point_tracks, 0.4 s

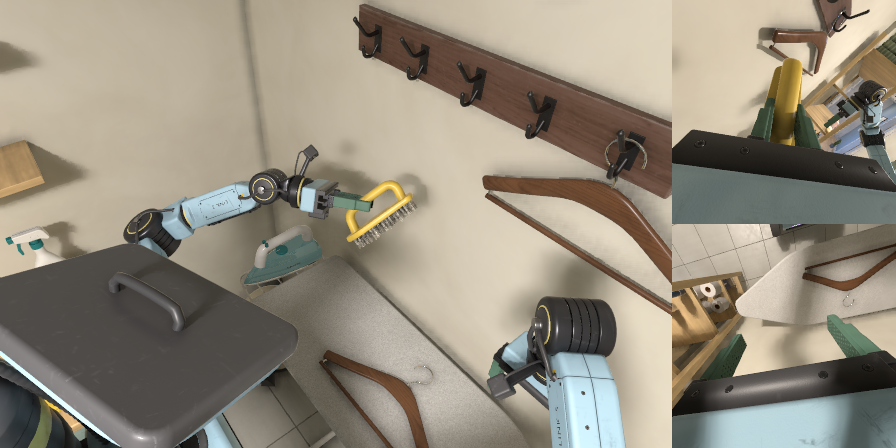R 281 275 687, 2 74 67, -60 -53 60, 110. L 61 -40 943, 96 19 -19, -23 25 -94, 25. Camera 2048, -2 -74 -67
0: (550.4, 366.2, 0.607)
1: (566.3, 446.4, 0.648)
2: (491.4, 377.9, 0.726)
10: (308.3, 192.6, 0.966)
11: (363.1, 205.5, 0.921)
12: (367.0, 200.9, 0.964)

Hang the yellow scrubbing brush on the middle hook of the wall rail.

0: (550.6, 366.3, 0.607)
1: (566.4, 446.5, 0.648)
2: (491.5, 377.9, 0.726)
10: (338.9, 164.9, 0.943)
11: (392.8, 161.1, 0.876)
12: (396.7, 161.5, 0.894)
